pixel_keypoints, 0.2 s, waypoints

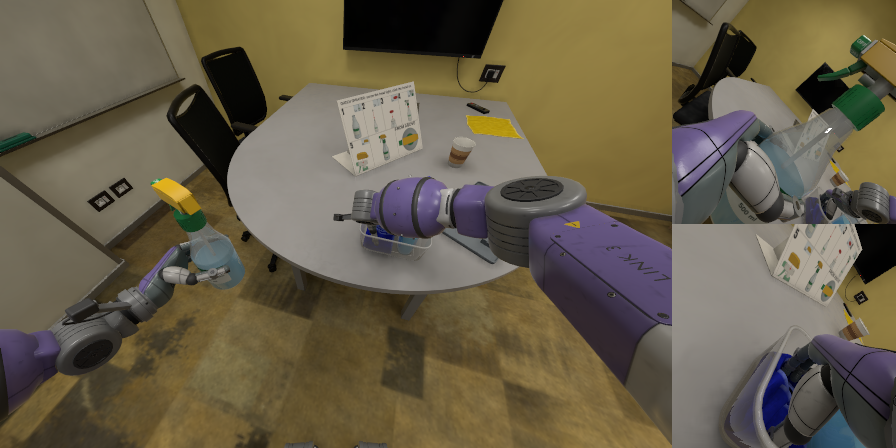R 136 23 717, 25 70 67, 28 -72 64, 71, tips 15 4 124, 21 90 126, 4 90 126, -12 91 122. L -235 65 462, 93 -16 33, 34 70 -63, 61, tips 16 -11 124, 21 -89 127, 4 -86 125, -13 -88 121. Base. Head 0 48. Camera 589, 0 -67 -74

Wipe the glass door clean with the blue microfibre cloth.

R536467500539523504543496496t500502500i500498500m500498500r500497500 L316565498387565509386527489t502451484i500522500m501521495r501508500 E500499
